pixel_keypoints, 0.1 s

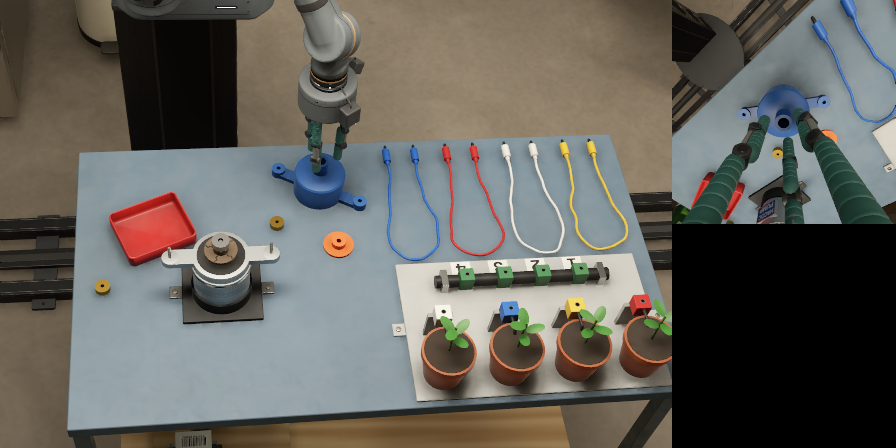R -25 -128 1974, -6 59 81, 99 -9 15, 42. Camera 1634, 7 -58 -81

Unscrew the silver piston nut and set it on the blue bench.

R484319480466380485496391478
